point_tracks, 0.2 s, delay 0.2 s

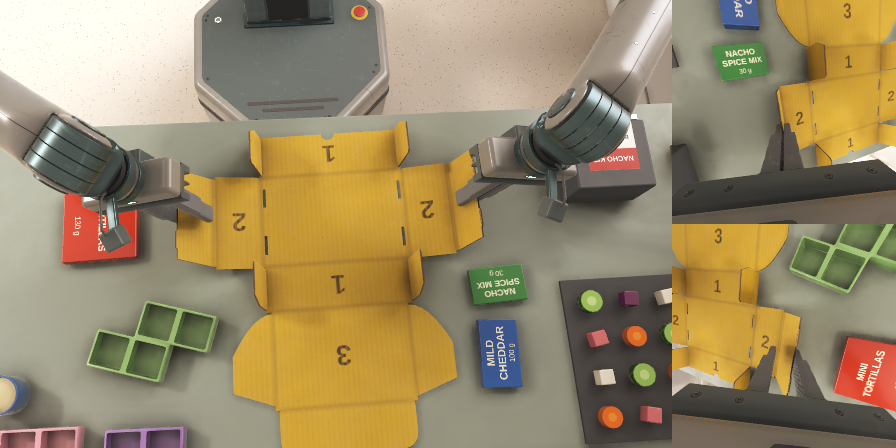R -214 -14 875, 30 24 92, -95 15 27, 30. L 200 -42 888, -32 28 91, -95 -2 -32, 2. Base. Camera 899, 1 -27 -96
0: (144.9, 190.7, 0.765)
1: (207.6, 211.4, 0.869)
2: (178.2, 216.4, 0.882)
10: (512.4, 167.0, 0.779)
11: (459.6, 195.4, 0.885)
12: (472.0, 195.9, 0.892)
base: (0.000, 0.000, 0.000)

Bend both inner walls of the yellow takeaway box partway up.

0: (141.6, 191.7, 0.767)
1: (195.7, 213.6, 0.875)
2: (184.0, 215.7, 0.880)
10: (512.1, 167.1, 0.780)
11: (459.7, 195.5, 0.885)
12: (471.3, 195.9, 0.892)
